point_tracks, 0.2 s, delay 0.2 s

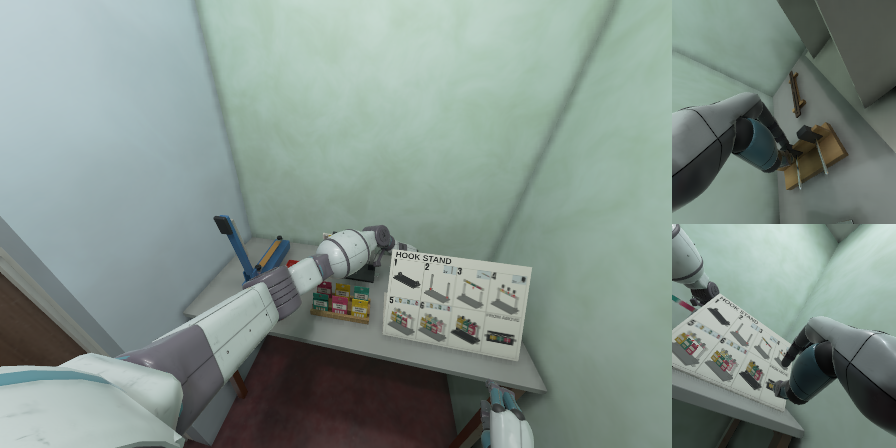R 357 405 523, 35 2 94, 20 -98 -6, 15, tips 21 33 153, 23 83 154, 8 54 93. L 303 178 994, 19 54 82, -98 5 20, 0, tips 21 -42 154, 24 -72 156, 9 -54 92. Base. Head 23 32. Camera 744, 0 -85 -53
0: (507.5, 443.4, 0.410)
1: (486.3, 403.8, 0.524)
2: (490.0, 389.7, 0.522)
3: (0.021, 0.033, 0.153)
4: (0.023, 0.083, 0.154)
5: (0.008, 0.054, 0.093)
10: (405.1, 251.2, 0.896)
11: (400.9, 263.1, 0.996)
12: (405.7, 263.0, 0.992)
13: (0.021, -0.042, 0.154)
14: (0.024, -0.072, 0.156)
15: (0.009, -0.054, 0.092)
base: (0.000, 0.000, 0.000)
head: (0.402, 0.558)

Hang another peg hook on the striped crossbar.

0: (507.7, 443.4, 0.410)
1: (486.3, 403.8, 0.524)
2: (490.0, 389.7, 0.522)
4: (0.022, 0.084, 0.154)
5: (0.008, 0.054, 0.092)
10: (405.4, 249.6, 0.892)
11: (401.2, 261.7, 0.992)
12: (406.0, 261.6, 0.988)
13: (0.022, -0.054, 0.150)
14: (0.026, -0.061, 0.152)
15: (0.009, -0.054, 0.087)
